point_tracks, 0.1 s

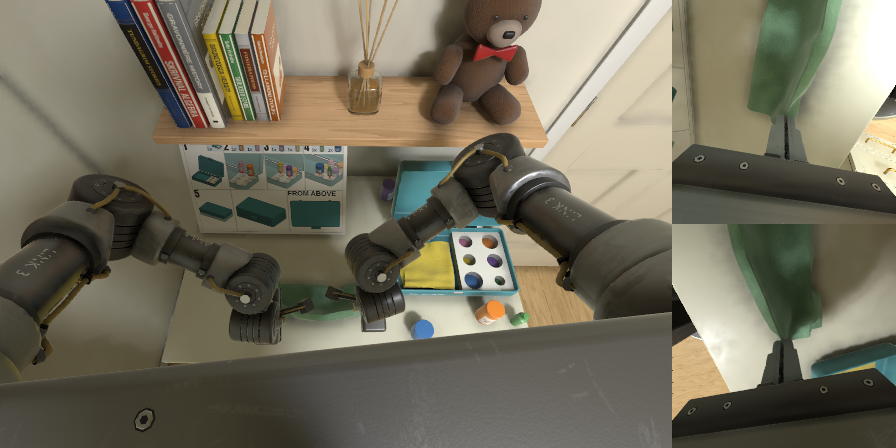R 76 201 760, 0 33 94, -2 -94 33, 2. L -141 208 757, 0 19 98, 3 98 -18, 2. Base. Head -6 60. Camera 1618, 0 -50 -87
0: (372.4, 302.1, 0.647)
1: (366.8, 311.7, 0.756)
2: (366.3, 302.1, 0.764)
10: (265.3, 315.2, 0.639)
11: (275.9, 315.0, 0.755)
12: (276.0, 305.3, 0.759)
base: (0.000, 0.000, 0.000)
head: (-0.101, 1.052)

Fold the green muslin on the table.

0: (372.9, 317.7, 0.647)
1: (367.1, 322.2, 0.759)
2: (366.7, 313.5, 0.765)
10: (265.8, 333.2, 0.639)
11: (276.1, 325.5, 0.757)
12: (276.0, 317.0, 0.759)
